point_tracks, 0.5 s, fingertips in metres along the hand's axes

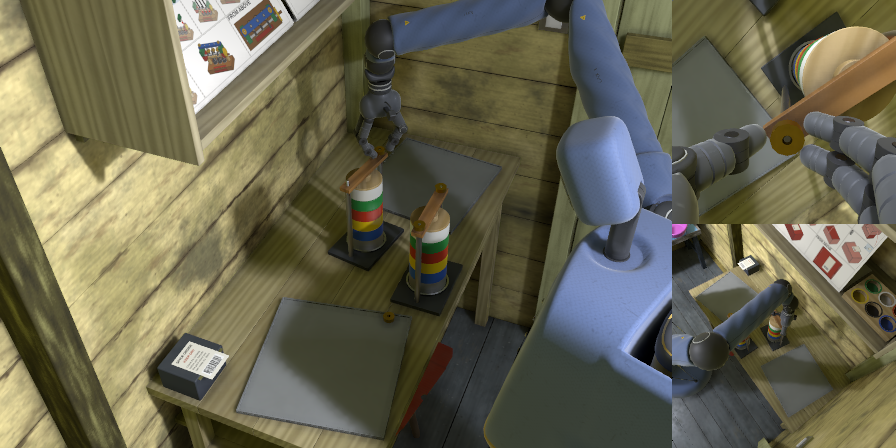R 121 -210 1992, 5 76 65, -96 23 -19, 29, tips 0 -26 176, 15 26 178, -15 25 178. Base. Camera 1432, -5 -76 -65
0: (379.1, 107.5, 1.914)
1: (388.2, 143.7, 1.997)
2: (371.1, 147.4, 1.987)
3 thumb: (0.000, -0.026, 0.176)
4 index: (0.015, 0.026, 0.178)
5 middle: (-0.015, 0.025, 0.178)
base: (0.000, 0.000, 0.000)

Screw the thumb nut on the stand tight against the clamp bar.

0: (378.4, 107.2, 1.914)
1: (381.1, 140.0, 2.010)
2: (376.7, 150.3, 1.975)
3 thumb: (0.000, -0.027, 0.176)
